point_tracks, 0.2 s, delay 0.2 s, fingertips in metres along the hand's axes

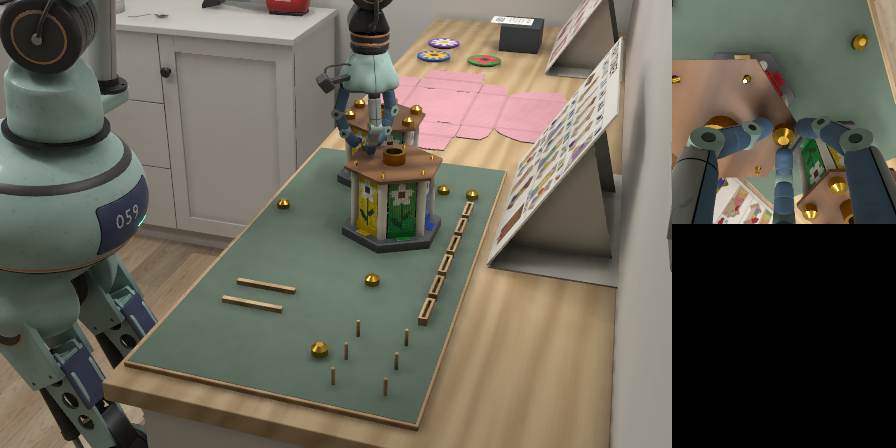R 51 -135 1303, 0 88 47, -18 -46 87, 27, tips 0 -22 146, 18 11 147, -19 11 146. Base. Camera 634, 0 -89 -46
0: (368.2, 67.1, 1.247)
1: (369.8, 144.9, 1.283)
2: (363.4, 134.1, 1.324)
3 thumb: (0.000, -0.022, 0.146)
4 index: (0.018, 0.011, 0.147)
5 middle: (-0.019, 0.011, 0.146)
base: (0.000, 0.000, 0.000)

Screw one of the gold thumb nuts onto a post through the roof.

0: (367.9, 67.4, 1.247)
1: (377.5, 141.5, 1.297)
2: (355.8, 138.0, 1.310)
3 thumb: (0.000, -0.017, 0.146)
4 index: (0.014, 0.008, 0.147)
5 middle: (-0.015, 0.009, 0.146)
